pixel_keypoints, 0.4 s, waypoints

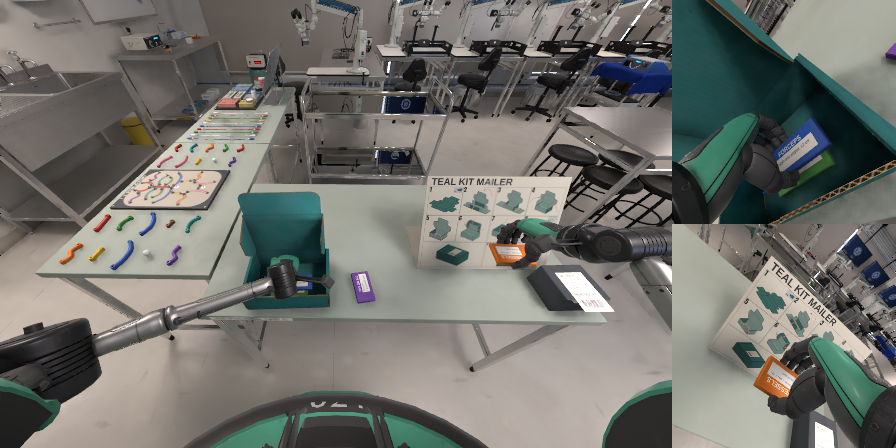R 423 68 547, 1 62 79, 1 -79 62, 50, tips 15 13 124, 21 78 125, 4 78 125, -13 78 122, -28 74 109. L -142 174 682, -21 67 71, 3 73 -68, 45, tips 15 -16 124, 21 -76 125, 4 -76 125, -12 -72 122, -28 -88 110. Base. Head 0 45. Camera 1425, 0 -69 -73

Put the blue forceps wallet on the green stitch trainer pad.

R706494500677555509666526492t501521497i500489499m500493498r500497500l500500500 L456551500452600495454568504t500502500i500497500m500497500r500497500l500498499
